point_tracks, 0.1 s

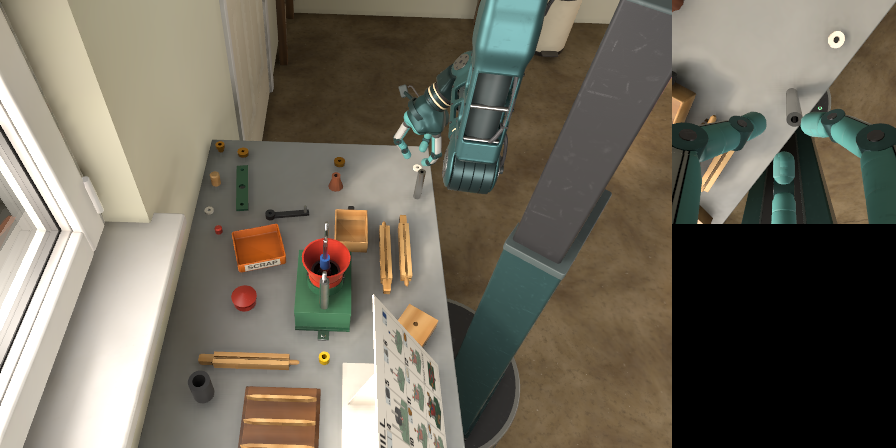R 195 -166 1292, -4 62 78, 100 1 4, 33, tips 0 -25 152, 21 12 152, -21 12 153. Base. Camera 1042, 3 -63 -78
0: (426.7, 112.7, 1.198)
1: (406.7, 152.3, 1.291)
2: (429.2, 152.6, 1.293)
3: (0.000, -0.025, 0.152)
4: (0.021, 0.012, 0.152)
5: (-0.021, 0.012, 0.153)
base: (0.000, 0.000, 0.000)

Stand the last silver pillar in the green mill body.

0: (431.9, 118.4, 1.208)
1: (411.9, 157.2, 1.301)
2: (434.6, 158.1, 1.302)
4: (0.022, 0.012, 0.152)
5: (-0.022, 0.013, 0.153)
